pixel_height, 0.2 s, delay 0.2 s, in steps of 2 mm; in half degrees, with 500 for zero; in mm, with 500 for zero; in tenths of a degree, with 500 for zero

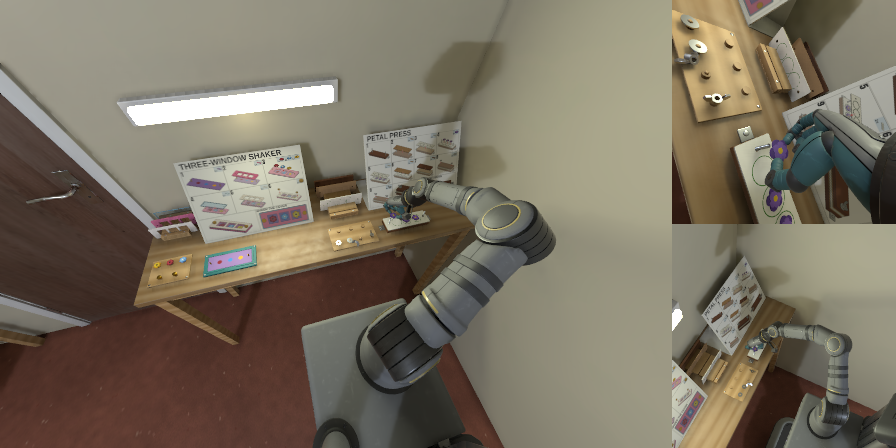R 222 661 557, 15 99 -2, -64 11 76, 13, tips 13 20 91, 15 55 91, 5 37 58. Base. Camera 1543, 0 79 62, 100 0 0

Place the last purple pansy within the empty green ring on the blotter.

R396219424499513499498t501501498i500498499m500500501 B500500500
